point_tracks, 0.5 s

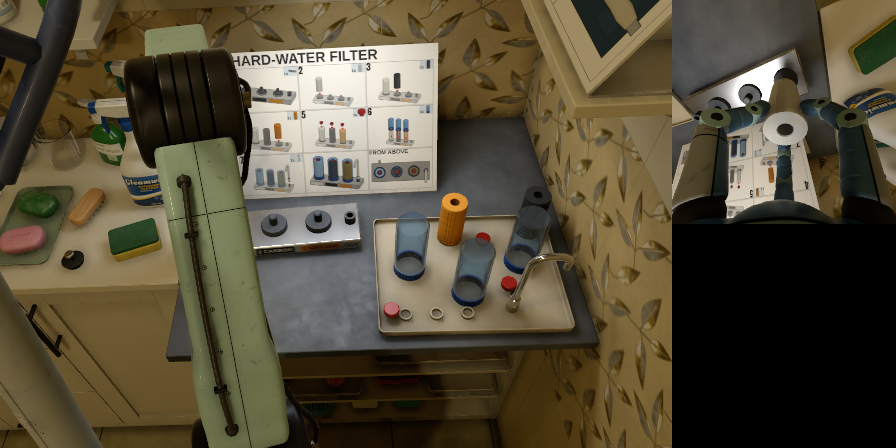R -213 -79 1041, 5 64 77, -66 -55 51, 40, tips 0 -26 146, 25 14 146, -25 15 146. Base. Camera 910, -4 -64 -77
0: (201.8, 128.4, 0.949)
1: (226.5, 187.8, 1.026)
2: (208.0, 170.8, 1.056)
3: (0.000, -0.026, 0.146)
4: (0.025, 0.014, 0.146)
5: (-0.025, 0.015, 0.146)
base: (0.000, 0.000, 0.000)

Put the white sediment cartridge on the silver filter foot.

0: (200.8, 132.3, 0.954)
1: (222.8, 189.0, 1.035)
2: (208.9, 176.1, 1.057)
3: (0.000, -0.005, 0.136)
4: (0.000, -0.001, 0.132)
5: (0.001, -0.001, 0.132)
